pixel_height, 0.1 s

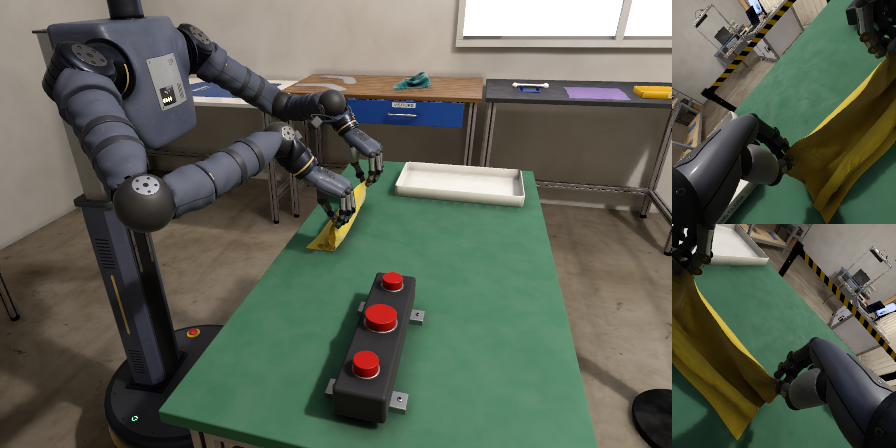R -10 463 931, 5 100 0, 100 -5 -4, 0, tips 18 43 122, 23 57 126, 4 52 124, -12 48 122, -28 51 109. L 66 461 1152, 4 100 -3, -82 5 57, 0, tips 17 -42 122, 20 -57 125, 4 -54 125, -12 -50 122, -27 -52 109. Base. Camera 542, -1 46 89, 100 3 0

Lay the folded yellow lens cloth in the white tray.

R337214089t501521490i497483493m501494497r500500500l500500500 L365177091t502479491i499516494m500508496r500500500l500500500 B500500500
